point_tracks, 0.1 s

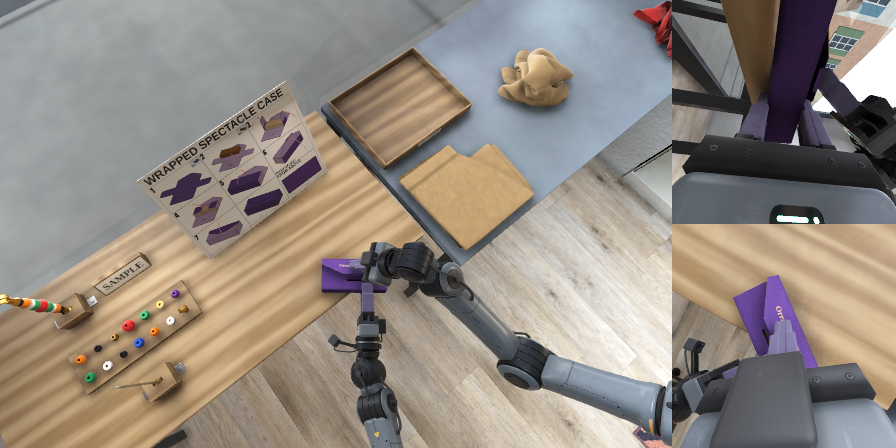R 51 106 994, -55 12 82, 26 -92 31, 0. L 81 172 1030, 0 -95 32, 0 -32 -95, 40. Base. Camera 1872, 0 -32 -95
0: (386.1, 262.8, 0.895)
1: (354.0, 268.1, 0.991)
2: (355.9, 260.7, 0.997)
10: (366.7, 335.3, 0.991)
11: (366.6, 286.3, 1.002)
12: (364.8, 290.0, 1.059)
base: (0.000, 0.000, 0.000)

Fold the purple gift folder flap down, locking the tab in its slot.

0: (386.3, 262.9, 0.896)
1: (354.1, 268.3, 0.991)
2: (356.0, 260.8, 0.997)
10: (366.7, 335.2, 0.992)
11: (366.7, 286.5, 1.006)
12: (365.2, 289.6, 1.054)
